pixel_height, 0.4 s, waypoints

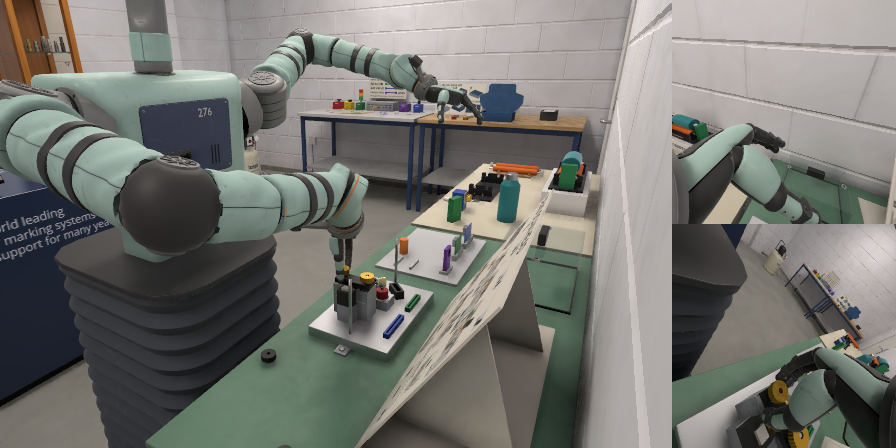R 5 363 710, 0 100 -2, 16 2 99, 35, tips 12 15 104, 20 63 106, 6 63 105. L 288 129 1009, 12 64 -76, -99 0 -15, 81, tips 13 9 104, 18 -86 105, 4 -88 105. Base. Camera 469, -1 36 93, 100 2 0

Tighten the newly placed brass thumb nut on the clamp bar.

R343267108502405501501t500500500i500500500m500500500 L460118340500500500500t500500500i500498500m500500500 B500500500
